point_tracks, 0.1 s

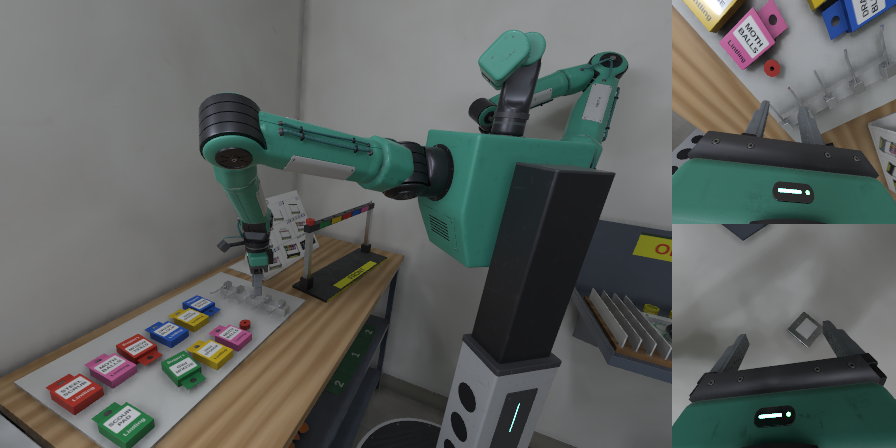R 605 -263 1139, 64 46 62, -73 62 29, 110. L -232 185 925, -8 95 31, -35 -32 88, 43. Base. Camera 608, 9 -95 -31
0: (491.4, 128.9, 1.065)
1: (518.5, 137.8, 1.120)
2: (486.6, 162.4, 1.158)
10: (255.8, 248.4, 0.888)
11: (254.6, 280.9, 0.953)
12: (257.3, 291.5, 0.897)
base: (0.000, 0.000, 0.000)

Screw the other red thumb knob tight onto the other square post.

10: (249.2, 264.5, 0.876)
11: (247.1, 296.7, 0.939)
12: (251.8, 308.0, 0.886)
